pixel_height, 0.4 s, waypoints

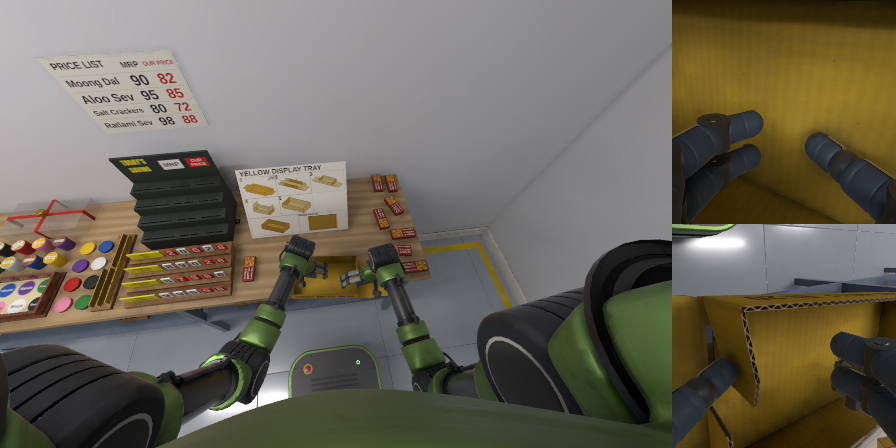R 56 887 294, -61 79 -8, -77 -61 -16, 57, tips 0 -38 146, 12 36 147, -12 36 147. L -68 917 337, 46 89 1, -89 46 0, 26, tips 0 22 146, 12 -21 146, -12 -21 146. Base. Camera 945, 0 85 53, 100 0 0

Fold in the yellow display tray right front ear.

R339292059505489502498t500502500i500500500m500499500 L317275019499500500526t500527503i500501500m500500500 B500500500
